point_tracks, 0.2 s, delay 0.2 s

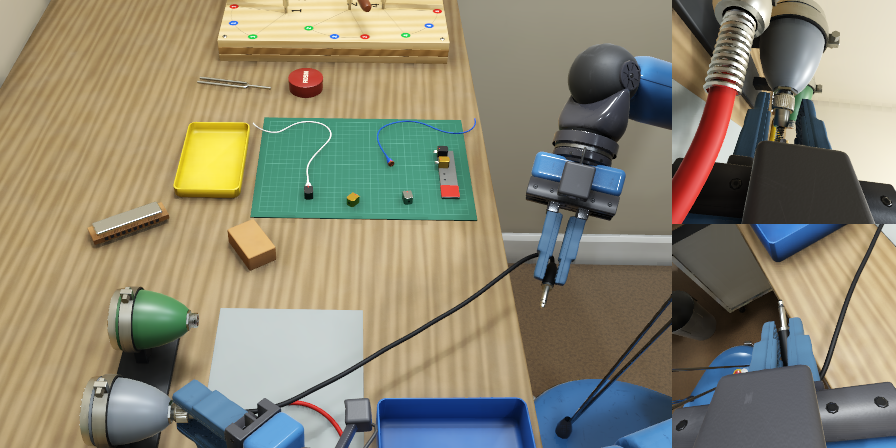R 235 52 844, -28 96 -6, -93 -25 25, 11. L -134 176 729, -76 -35 54, 0 -84 -54, 27. Base. Camera 709, 0 -72 -70
0: (578.6, 165.6, 0.851)
1: (564.8, 274.3, 0.840)
2: (535.9, 266.5, 0.848)
10: (285.2, 477.1, 0.664)
11: (190.6, 391.3, 0.716)
12: (195.3, 426.7, 0.742)
base: (0.000, 0.000, 0.000)

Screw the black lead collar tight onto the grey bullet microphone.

0: (578.8, 165.4, 0.851)
1: (559.7, 272.6, 0.842)
2: (541.3, 267.7, 0.847)
10: (286.0, 477.2, 0.664)
11: (192.4, 398.8, 0.722)
12: (195.2, 419.9, 0.737)
